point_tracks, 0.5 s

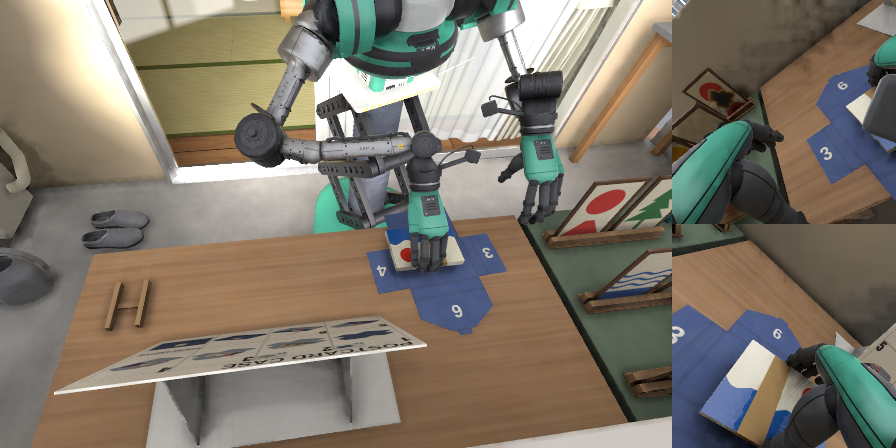R 194 47 784, -3 61 79, 17 78 -60, 96, tips 15 -10 123, 21 100 125, 4 100 125, -12 100 121, -28 95 106. L 380 -56 769, -3 61 79, -18 -78 60, 96, tips 15 12 123, 21 -106 124, 4 -106 125, -13 -107 122, -28 -104 102. Base. Camera 695, 2 -61 -79
0: (439.0, 209.1, 0.689)
1: (416.4, 223.6, 0.819)
2: (433.5, 267.5, 0.750)
3: (0.015, -0.010, 0.123)
4: (0.021, 0.100, 0.125)
5: (0.004, 0.100, 0.125)
6: (-0.012, 0.100, 0.121)
7: (-0.028, 0.095, 0.106)
10: (541.1, 153.7, 0.674)
11: (501.6, 177.5, 0.804)
12: (527.4, 218.0, 0.735)
13: (0.015, 0.012, 0.123)
14: (0.021, -0.106, 0.124)
15: (0.004, -0.106, 0.125)
16: (-0.013, -0.107, 0.122)
17: (-0.028, -0.104, 0.102)
base: (0.000, 0.000, 0.000)

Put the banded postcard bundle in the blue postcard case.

0: (437.4, 209.3, 0.689)
1: (416.4, 226.3, 0.814)
2: (431.2, 264.6, 0.754)
3: (0.015, 0.010, 0.126)
4: (0.020, 0.089, 0.127)
5: (0.004, 0.095, 0.126)
6: (-0.013, 0.098, 0.122)
10: (539.7, 153.8, 0.674)
11: (500.5, 177.5, 0.803)
12: (526.3, 218.0, 0.734)
base: (0.014, 0.026, 0.006)
